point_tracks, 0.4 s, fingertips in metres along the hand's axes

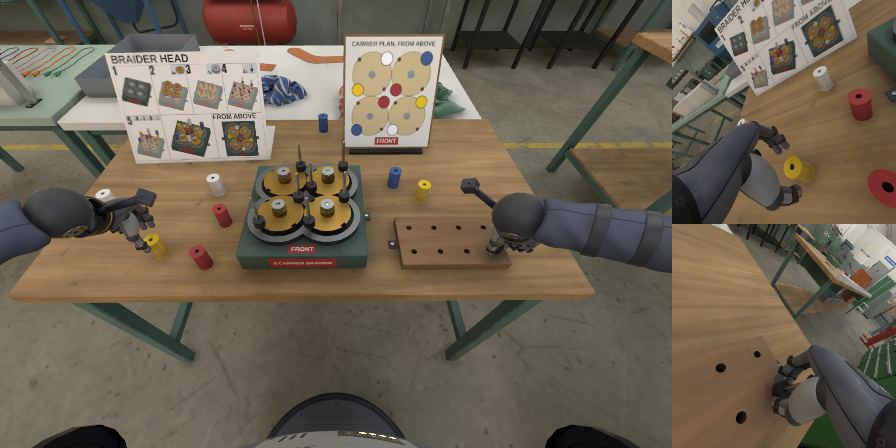R 368 53 633, 0 62 79, 84 -42 33, 18, tips 16 29 124, 24 62 125, 7 63 125, -10 40 62, -21 39 56. L -422 25 615, 0 62 78, 38 72 -58, 54, tips 15 -13 124, 24 -81 126, 7 -81 125, -10 -40 66, -21 -39 60. Base. Head 0 52. Camera 573, 0 -62 -78
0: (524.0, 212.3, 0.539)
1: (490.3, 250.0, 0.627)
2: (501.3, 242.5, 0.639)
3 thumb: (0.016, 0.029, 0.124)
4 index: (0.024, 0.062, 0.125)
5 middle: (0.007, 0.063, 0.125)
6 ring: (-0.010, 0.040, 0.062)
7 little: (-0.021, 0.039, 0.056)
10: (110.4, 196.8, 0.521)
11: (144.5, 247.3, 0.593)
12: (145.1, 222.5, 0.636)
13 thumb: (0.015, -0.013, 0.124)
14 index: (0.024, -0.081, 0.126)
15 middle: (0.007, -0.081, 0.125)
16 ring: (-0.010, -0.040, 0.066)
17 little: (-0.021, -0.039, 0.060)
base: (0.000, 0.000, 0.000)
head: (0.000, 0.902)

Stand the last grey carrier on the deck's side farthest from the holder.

0: (525.3, 210.5, 0.535)
1: (493.4, 247.3, 0.626)
2: (500.1, 242.7, 0.633)
3 thumb: (0.016, 0.045, 0.119)
4 index: (0.022, 0.053, 0.122)
5 middle: (0.006, 0.055, 0.122)
6 ring: (-0.010, 0.040, 0.058)
7 little: (-0.021, 0.039, 0.053)
10: (110.2, 196.9, 0.521)
11: (144.4, 247.4, 0.593)
12: (145.0, 222.5, 0.636)
17 little: (-0.021, -0.039, 0.059)
